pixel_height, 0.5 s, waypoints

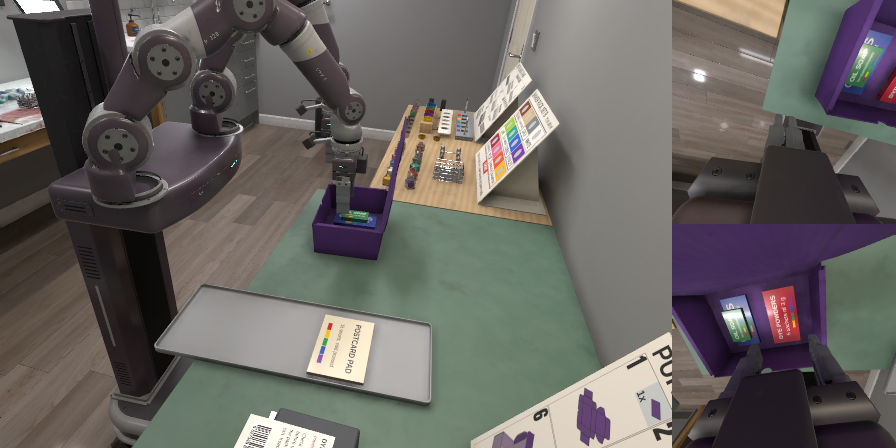R 44 458 886, 4 100 4, -16 5 -99, 67. L 7 452 1129, -2 100 -3, -14 -3 -99, 7. Base. Camera 574, 2 51 86, 100 -5 0

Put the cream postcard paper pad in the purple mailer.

R341204118500500502465 L350171121503498498493 B500500500
